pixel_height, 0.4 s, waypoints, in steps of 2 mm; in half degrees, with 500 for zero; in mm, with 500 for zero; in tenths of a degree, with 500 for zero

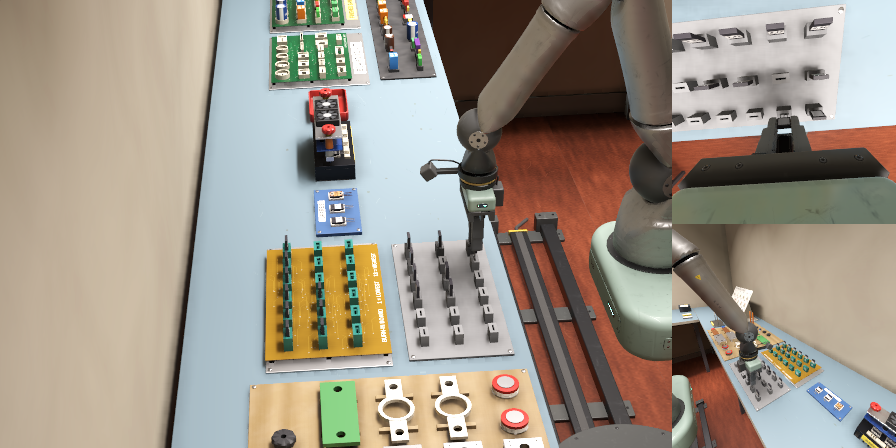R 209 1116 1703, 0 100 0, -5 0 100, 19. Base. Camera 1984, -2 53 85, 100 4 0

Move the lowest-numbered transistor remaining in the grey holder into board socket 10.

R462223453500500500481 B500500500
